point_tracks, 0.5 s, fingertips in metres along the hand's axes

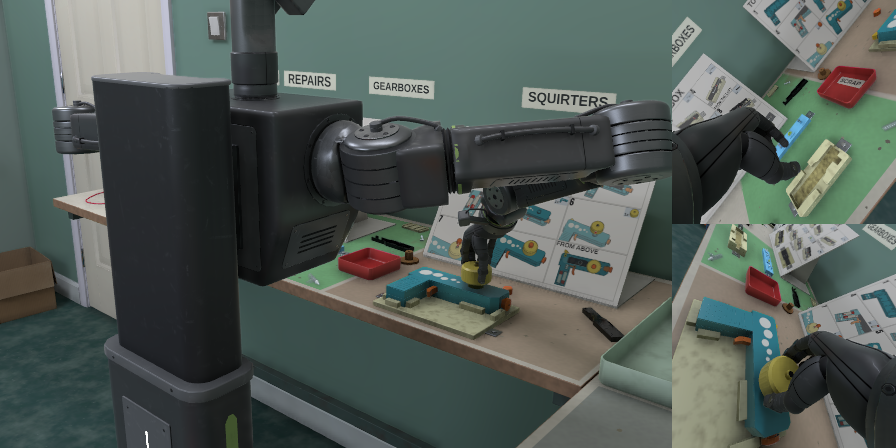R 254 88 1269, 0 96 27, -19 -27 94, 47, tips 12 10 104, 18 70 105, 2 70 105, -11 63 102, -23 64 92. L -126 -50 1512, 0 96 29, -84 16 -52, 13, tips 13 -21 104, 13 -58 105, 6 -36 62, -9 -33 55, -18 -33 50. Base. Camera 1323, -1 -96 -29
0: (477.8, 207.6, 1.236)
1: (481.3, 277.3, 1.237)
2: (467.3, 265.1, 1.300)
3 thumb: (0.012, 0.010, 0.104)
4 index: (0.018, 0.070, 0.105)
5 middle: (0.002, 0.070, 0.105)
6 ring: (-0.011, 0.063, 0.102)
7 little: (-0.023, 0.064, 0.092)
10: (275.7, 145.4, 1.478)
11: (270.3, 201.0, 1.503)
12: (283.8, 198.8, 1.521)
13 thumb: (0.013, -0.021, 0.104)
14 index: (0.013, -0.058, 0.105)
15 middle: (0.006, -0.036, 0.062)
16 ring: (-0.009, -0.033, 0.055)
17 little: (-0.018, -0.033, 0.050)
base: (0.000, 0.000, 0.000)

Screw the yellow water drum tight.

0: (478.2, 207.6, 1.237)
1: (467.8, 274.8, 1.251)
2: (480.6, 266.9, 1.291)
3 thumb: (0.015, 0.040, 0.097)
4 index: (0.017, 0.052, 0.103)
5 middle: (0.003, 0.057, 0.102)
6 ring: (-0.011, 0.061, 0.101)
7 little: (-0.023, 0.065, 0.092)
10: (275.5, 145.2, 1.477)
11: (270.1, 200.8, 1.503)
12: (283.7, 198.7, 1.520)
15 middle: (0.005, -0.036, 0.062)
16 ring: (-0.009, -0.034, 0.055)
